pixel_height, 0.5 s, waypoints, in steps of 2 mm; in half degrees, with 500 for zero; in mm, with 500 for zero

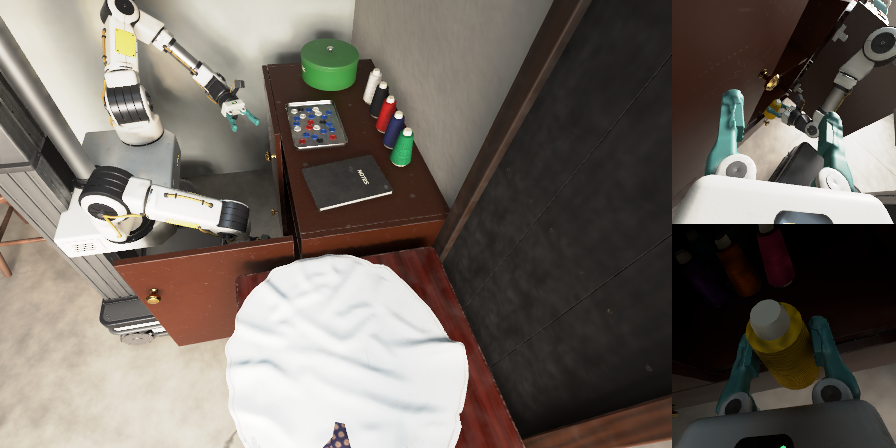R -120 1120 731, 90 41 15, 16 0 -99, 45. L -253 778 1006, 62 27 -73, -71 -19 -67, 72. Camera 1514, 5 79 61, 100 -7 0

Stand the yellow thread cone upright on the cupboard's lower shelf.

R295249193500495500490 L245123368
